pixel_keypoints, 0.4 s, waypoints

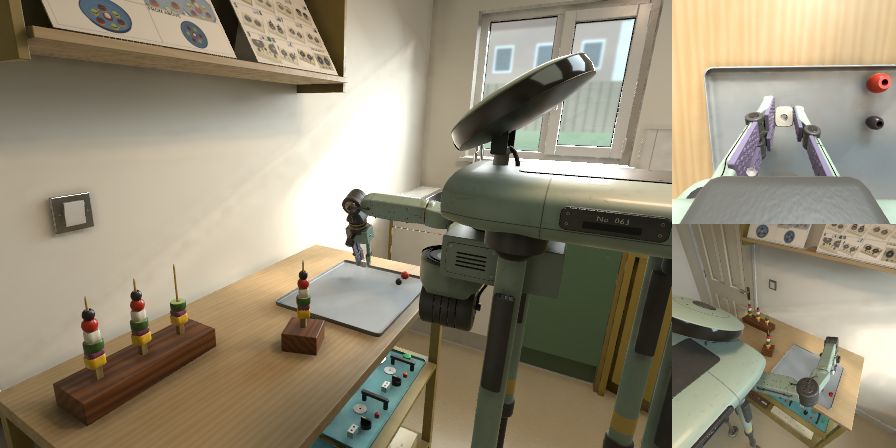R 103 131 1466, 17 83 53, 85 15 -51, 23. Base. Camera 574, 1 -96 -27

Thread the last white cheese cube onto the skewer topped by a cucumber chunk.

R511497449509538450518539457 B500500500
